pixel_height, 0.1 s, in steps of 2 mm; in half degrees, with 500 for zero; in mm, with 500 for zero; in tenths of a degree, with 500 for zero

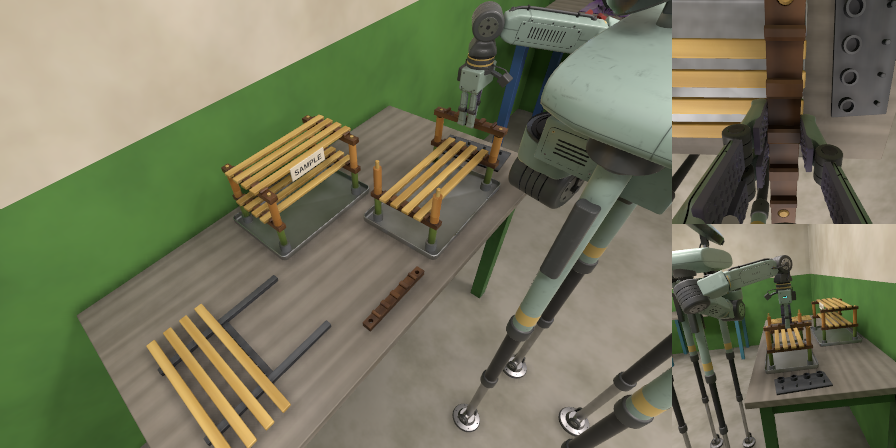R 318 572 912, 0 100 0, 68 0 73, 23. Base. Camera 1552, -7 73 68, 100 10 0

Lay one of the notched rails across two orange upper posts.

R468118487500500500477 B500500500
